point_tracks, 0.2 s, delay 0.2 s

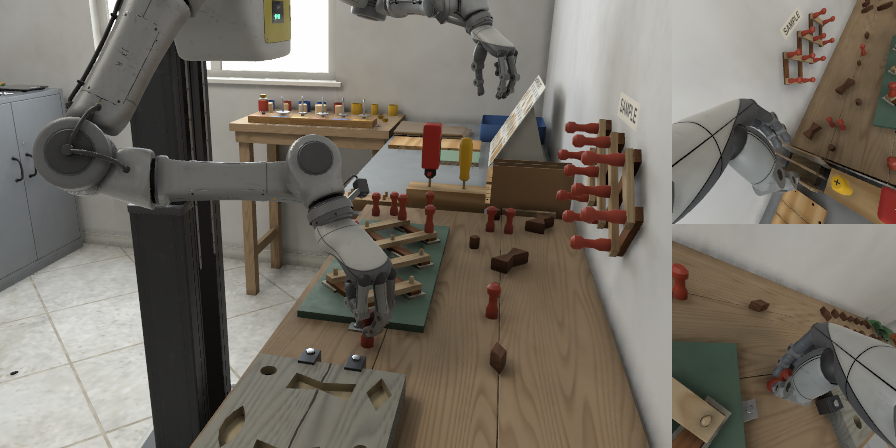R 45 138 852, 0 94 33, 60 27 -76, 7, tips 17 39 135, 26 61 136, 7 62 136, -11 43 71. L 359 -308 1406, 0 95 33, -60 -26 76, 46, tips 13 -20 134, 26 -82 135, 6 -81 135, -11 -43 71. Camera 1275, 0 -95 -33
0: (368.2, 241.5, 0.812)
1: (360.7, 317.7, 0.862)
2: (372.8, 325.0, 0.842)
3: (0.017, 0.039, 0.135)
4: (0.026, 0.061, 0.136)
5: (0.007, 0.062, 0.136)
6: (-0.011, 0.043, 0.071)
10: (494.4, 35.6, 1.366)
11: (478.9, 88.5, 1.430)
12: (501.3, 91.2, 1.381)
13: (0.013, -0.020, 0.134)
14: (0.026, -0.082, 0.135)
15: (0.006, -0.081, 0.135)
16: (-0.011, -0.043, 0.071)

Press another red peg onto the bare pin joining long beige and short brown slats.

0: (368.2, 241.4, 0.812)
1: (362.3, 318.5, 0.859)
2: (371.3, 324.0, 0.844)
3: (0.017, 0.043, 0.134)
4: (0.026, 0.057, 0.135)
5: (0.007, 0.058, 0.135)
6: (-0.011, 0.043, 0.066)
10: (494.4, 35.6, 1.366)
11: (478.9, 88.5, 1.430)
12: (501.2, 91.2, 1.380)
16: (-0.011, -0.044, 0.071)
